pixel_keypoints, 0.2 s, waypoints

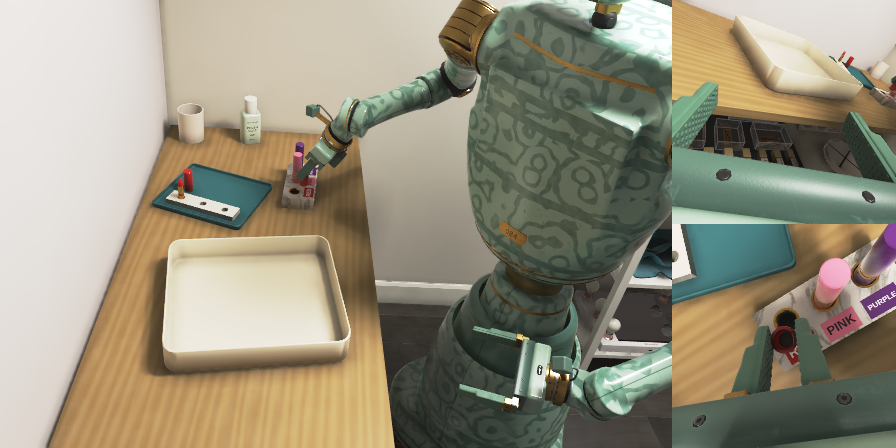R -76 -126 1527, -57 52 63, 37 -53 77, 21. L 233 233 1079, -94 -21 26, 33 -68 65, 110. Camera 904, 9 -80 -59

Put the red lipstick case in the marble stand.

R499383503467433505473423501 L707731500642657500627751500
